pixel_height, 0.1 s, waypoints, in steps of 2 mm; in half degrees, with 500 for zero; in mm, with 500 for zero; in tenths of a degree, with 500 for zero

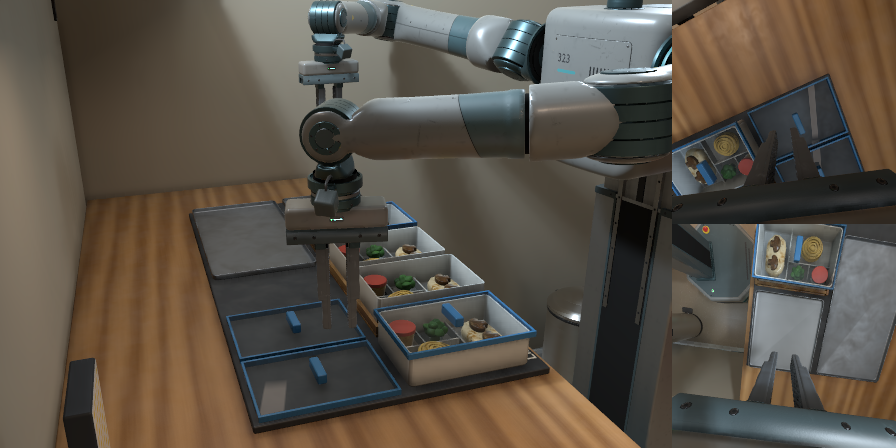R -20 355 1527, 0 100 -1, -96 0 -29, 22. L -2 443 808, 1 100 0, -100 1 -3, 22. Base. Camera 1399, -1 35 93, 100 2 0

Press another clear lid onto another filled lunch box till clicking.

R324126526501501500500 L320336462499478502500 B500500500
